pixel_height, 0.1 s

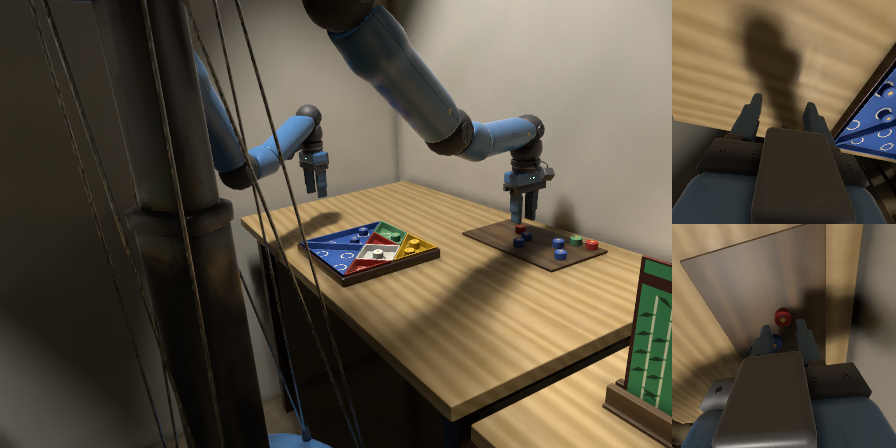R 447 429 1172, 0 100 0, 92 0 40, 35. L -95 376 1414, 0 100 0, 52 0 -85, 60. Base. Camera 485, -3 33 94, 100 9 0

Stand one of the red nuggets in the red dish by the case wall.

R522216054500500500500 L316190108 B500500500
